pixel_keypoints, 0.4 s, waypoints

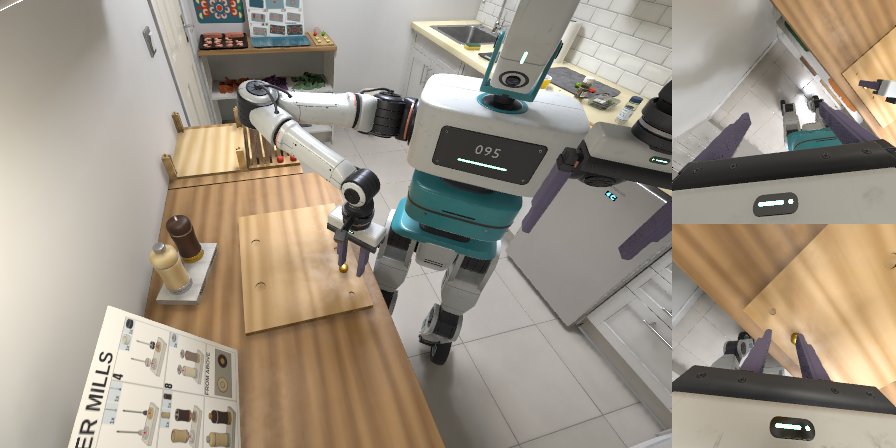R 40 108 799, -4 70 71, -82 -43 38, 45. L 372 18 476, -4 70 71, -93 -28 23, 128. Base. Camera 719, 4 -70 -71

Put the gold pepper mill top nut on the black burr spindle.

R518514500 B500500450
